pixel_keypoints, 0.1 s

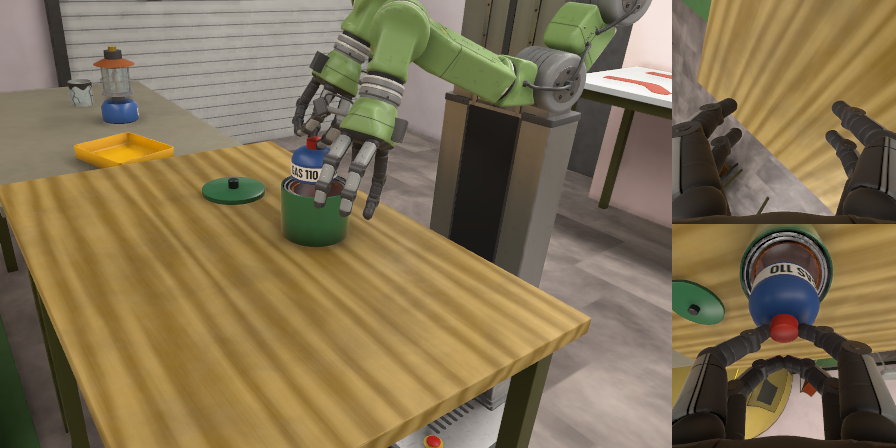R -49 -159 996, -46 86 23, 38 42 -82, 24, tips 19 -19 146, 18 21 146, -18 5 141, -18 -6 141. L 15 -27 790, -29 95 7, 31 3 95, 99, tips 19 58 146, 18 -57 147, -18 -57 147, -18 58 147. Camera 490, 4 -90 -44

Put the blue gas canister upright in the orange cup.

R507274499473363492479370504t500519492i500473489m500488494r500511494 L535347500521473503495466497i500500500m500500500r500500500
